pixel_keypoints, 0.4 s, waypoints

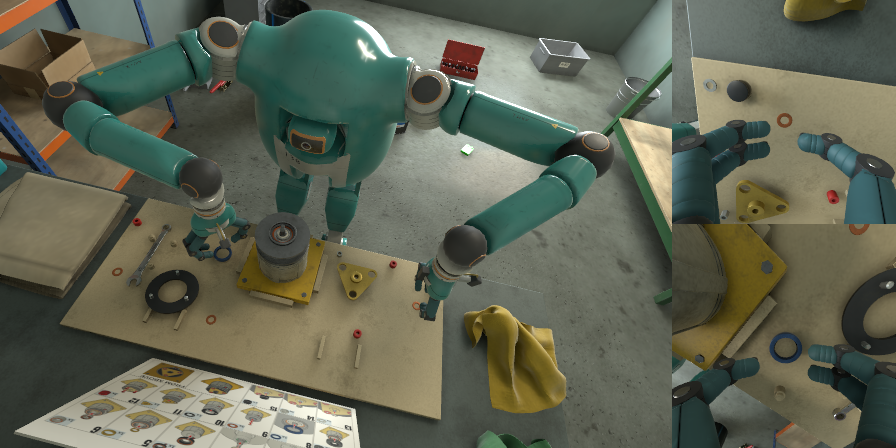R -265 53 798, -11 57 81, -83 39 -39, 47, tips 0 -33 129, 12 31 131, -12 31 130. L 197 172 787, -11 57 81, -12 80 -58, 26, tips 0 22 129, 12 -21 131, -12 -21 130. Base. Camera 766, 12 -58 -81

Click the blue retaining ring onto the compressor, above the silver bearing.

R377491510398528507374543510t500500500i500500500m500500499 L603575500585622502584598497t500500500i500500500m500499500 B500500500
